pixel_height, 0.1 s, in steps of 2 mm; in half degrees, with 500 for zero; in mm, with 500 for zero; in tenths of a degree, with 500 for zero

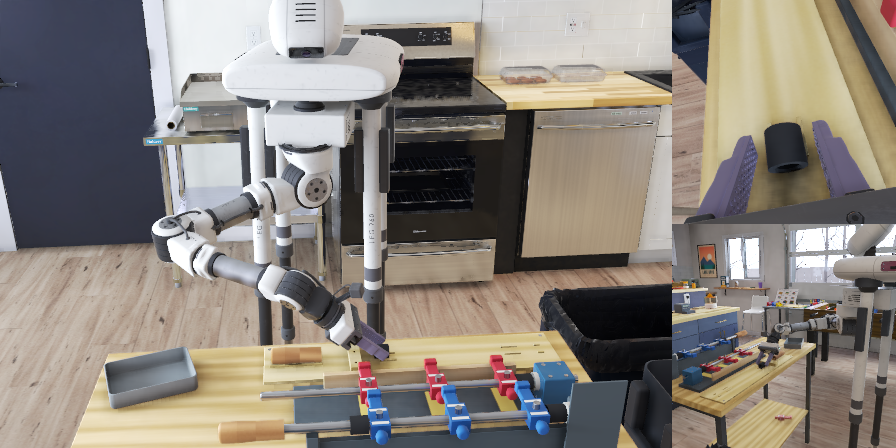R 79 815 1279, 77 64 5, 7 0 -100, 45. Base. Camera 1670, -1 39 92, 100 2 0

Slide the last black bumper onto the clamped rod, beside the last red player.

R379347425500500500500 B500500500
